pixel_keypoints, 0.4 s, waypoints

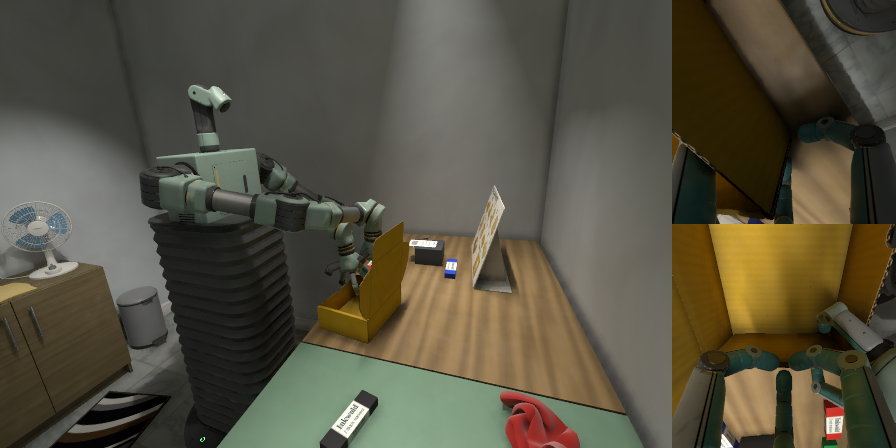R 137 190 1065, 10 94 32, -46 -24 86, 13, tips 0 -15 132, 13 7 132, -12 7 133. L 84 246 1122, 29 95 13, -79 16 59, 35, tips 0 25 132, 22 -13 133, -21 -12 132. Base. Camera 561, -7 -96 -28

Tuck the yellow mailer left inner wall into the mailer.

R537534500544588486533577512t500485508i524515511m497502500 L513555501515601504531601499t500501500i500501499m499500500 B500500500
